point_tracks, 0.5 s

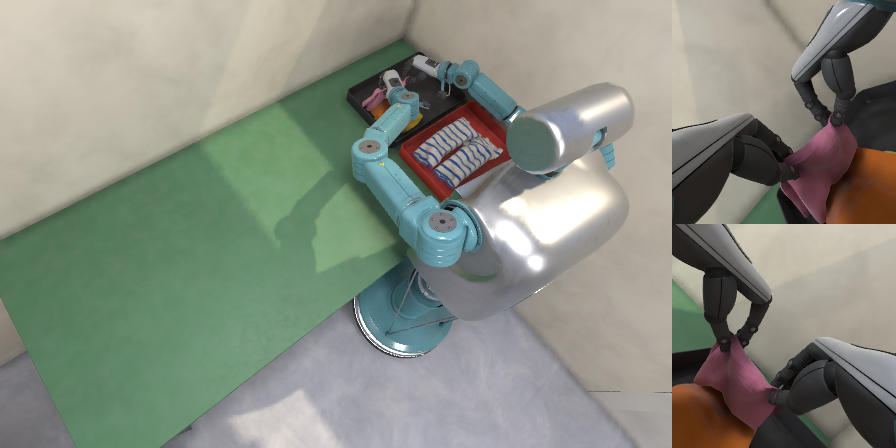R 248 -524 1363, -49 12 86, -64 -73 -25, 0, tips 15 35 125, 22 50 125, 4 49 126. L 172 -472 1331, -19 -7 98, 21 97 11, 0, tips 16 -37 126, 24 -52 126, 4 -53 126. Base. Camera 1939, 13 -39 -91
0: (427.9, 59.9, 1.259)
1: (406.1, 78.8, 1.365)
2: (402.8, 74.2, 1.360)
3: (0.015, 0.035, 0.125)
4: (0.022, 0.050, 0.125)
5: (0.004, 0.049, 0.126)
10: (396.2, 77.2, 1.213)
11: (384.7, 90.6, 1.332)
12: (383.6, 84.8, 1.330)
13: (0.016, -0.037, 0.126)
14: (0.024, -0.052, 0.126)
15: (0.004, -0.053, 0.126)
base: (0.000, 0.000, 0.000)

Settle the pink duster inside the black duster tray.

0: (432.2, 72.7, 1.275)
1: (411.2, 91.9, 1.381)
2: (407.8, 87.4, 1.377)
3: (0.016, 0.051, 0.119)
4: (0.020, 0.041, 0.121)
5: (0.005, 0.044, 0.123)
10: (401.1, 90.6, 1.230)
11: (390.2, 104.0, 1.349)
12: (389.0, 98.4, 1.347)
13: (0.017, -0.057, 0.119)
14: (0.020, -0.039, 0.121)
15: (0.004, -0.047, 0.123)
